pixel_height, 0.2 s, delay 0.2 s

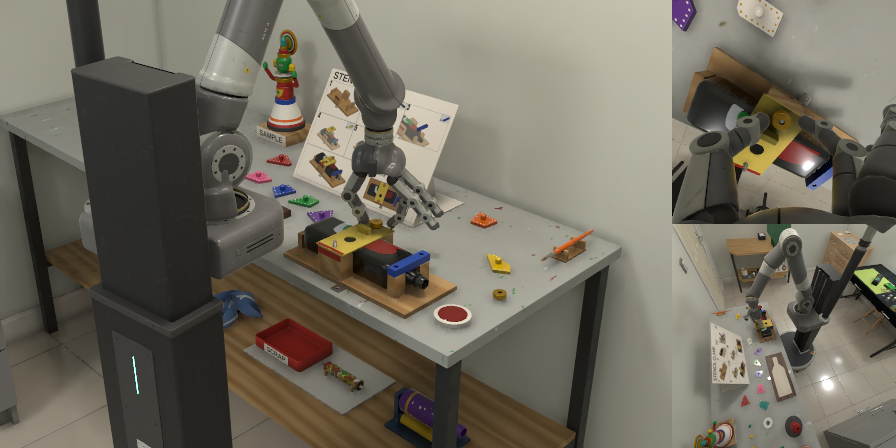R 82 851 1738, 0 100 0, 97 0 -26, 39, tips 0 -32 175, 30 124 157, 0 30 178, -30 124 157. Base. Camera 950, 0 45 89, 100 1 0

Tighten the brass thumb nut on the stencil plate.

R377217098500501500490t500505500i500500500m500494500r500500501 B500500500
